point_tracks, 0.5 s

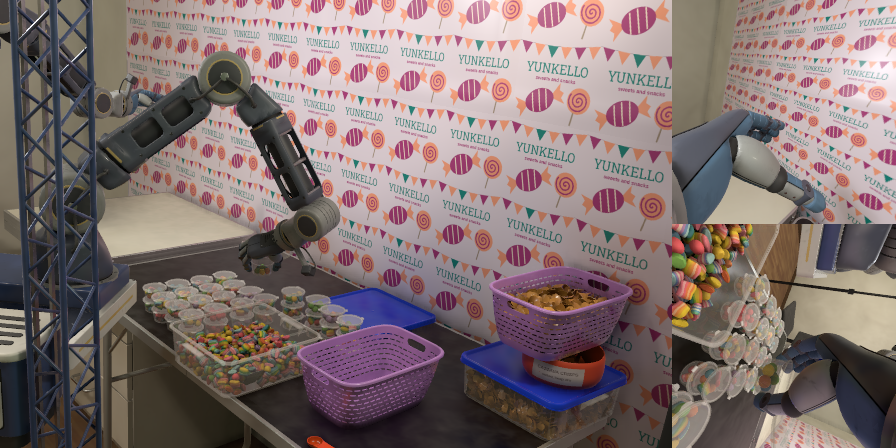R -160 91 1616, -9 50 86, -100 -4 -8, 41, tips 15 12 105, 18 66 106, 3 65 105, -10 78 102. L -432 -296 1887, 84 26 49, 31 52 -80, 81, tips 13 10 103, 18 -89 104, 3 -89 105, -11 -90 102. Camera 688, 7 -96 -27
0: (261.5, 238.1, 1.513)
1: (275.2, 265.3, 1.619)
2: (246.9, 264.2, 1.614)
3: (0.015, 0.012, 0.105)
4: (0.018, 0.066, 0.106)
5: (0.003, 0.065, 0.105)
6: (-0.010, 0.078, 0.102)
10: (118.2, 89.8, 1.829)
11: (167.0, 113.9, 1.847)
12: (162.1, 98.4, 1.927)
13: (0.013, 0.010, 0.103)
14: (0.018, -0.089, 0.104)
15: (0.003, -0.089, 0.105)
16: (-0.011, -0.090, 0.102)

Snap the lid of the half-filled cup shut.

0: (275.7, 224.2, 1.616)
1: (270.2, 249.7, 1.721)
2: (251.2, 251.2, 1.701)
3: (0.015, 0.019, 0.104)
4: (0.018, 0.063, 0.105)
5: (0.004, 0.062, 0.105)
6: (-0.011, 0.078, 0.102)
10: (168.2, 104.5, 1.900)
11: (204.7, 141.3, 1.914)
12: (208.3, 120.8, 1.992)
